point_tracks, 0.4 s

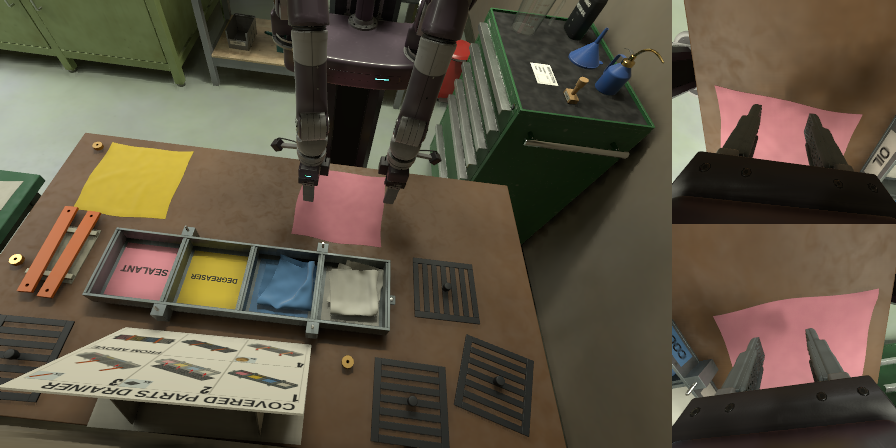R -70 -98 925, -8 53 84, 12 -84 54, 53. L 148 -93 939, -8 52 85, -12 84 -53, 54. Base. Camera 812, 8 -53 -85
0: (310.4, 156.8, 0.824)
1: (307.2, 197.8, 0.906)
2: (311.5, 177.1, 0.945)
10: (398.6, 160.2, 0.837)
11: (387.9, 200.3, 0.920)
12: (388.8, 179.1, 0.959)
base: (0.000, 0.000, 0.000)

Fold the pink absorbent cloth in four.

0: (312.9, 155.8, 0.845)
1: (309.3, 196.8, 0.925)
2: (313.9, 175.1, 0.967)
10: (385.4, 165.3, 0.846)
11: (375.9, 204.8, 0.928)
12: (377.4, 183.7, 0.968)
